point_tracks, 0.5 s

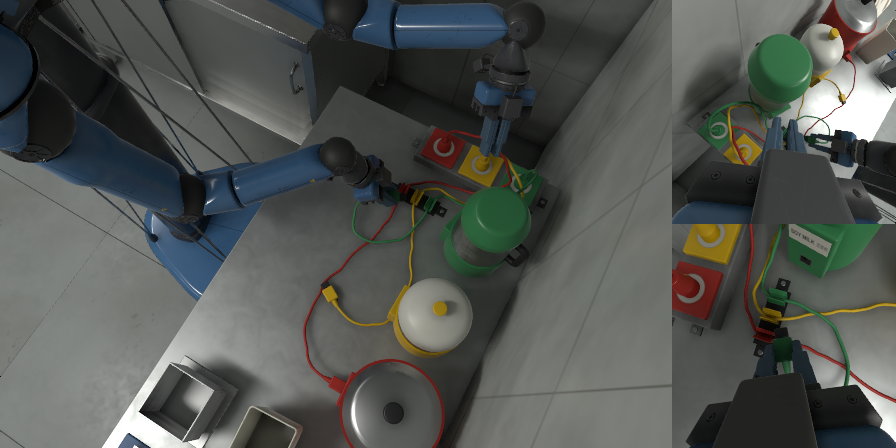R 124 -66 1200, 54 30 79, -4 94 -33, 25. L 294 -144 984, -7 83 55, -99 1 -15, 10. Base. Camera 1174, -4 -33 -94
0: (362.8, 175.0, 1.106)
1: (388.5, 185.7, 1.207)
2: (388.4, 203.4, 1.192)
10: (505.4, 85.7, 0.919)
11: (482.1, 147.3, 0.982)
12: (496.9, 147.4, 0.987)
base: (0.000, 0.000, 0.000)

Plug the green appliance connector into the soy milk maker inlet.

0: (394.2, 164.3, 1.115)
1: (416.6, 190.7, 1.204)
2: (410.3, 201.0, 1.196)
10: (510.5, 145.7, 0.848)
11: (499.8, 204.2, 0.925)
12: (516.5, 198.4, 0.928)
